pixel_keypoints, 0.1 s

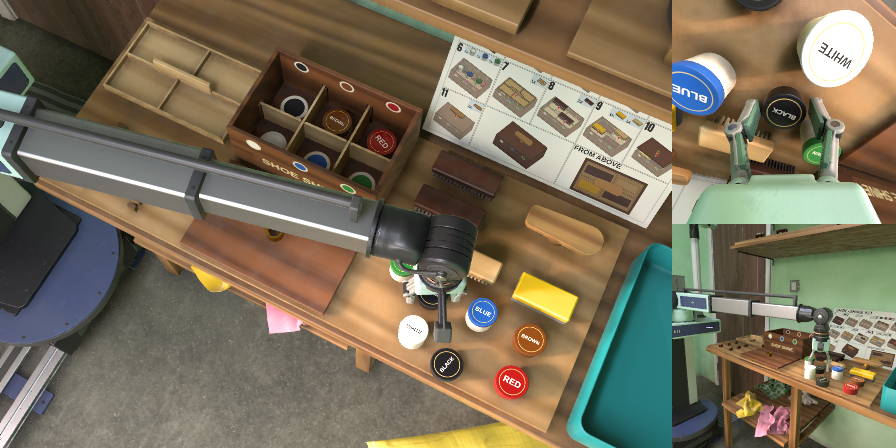R 157 113 1244, 3 36 93, -100 4 1, 60. Base. Camera 1236, -2 -36 -93

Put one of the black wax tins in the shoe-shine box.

R602569500613601500578604500
